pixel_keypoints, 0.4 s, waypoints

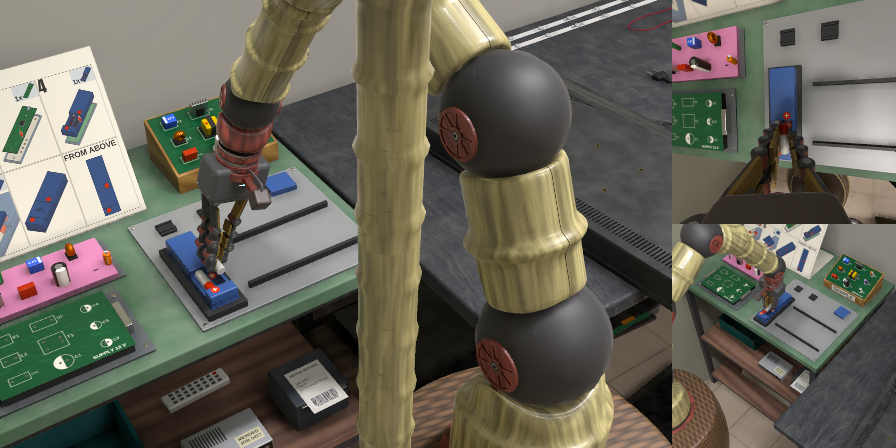R -187 44 1387, -25 77 58, 81 -17 57, 14. Base. Camera 965, -2 -79 -62

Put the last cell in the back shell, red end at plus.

R393452503371547503388542501 B500500500
